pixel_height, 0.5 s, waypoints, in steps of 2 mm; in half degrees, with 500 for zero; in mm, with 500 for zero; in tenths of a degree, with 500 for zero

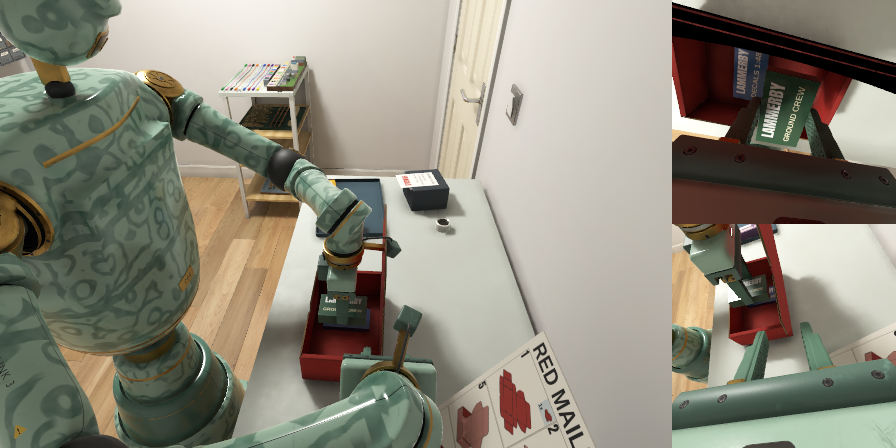R 57 509 355, 7 62 78, 100 0 -9, 39. L -1 586 526, -1 100 1, -10 1 -100, 53. Base. Camera 1552, -2 60 80, 100 3 0

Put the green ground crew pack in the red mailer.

R384356522 L343309483499501499498 B500500500
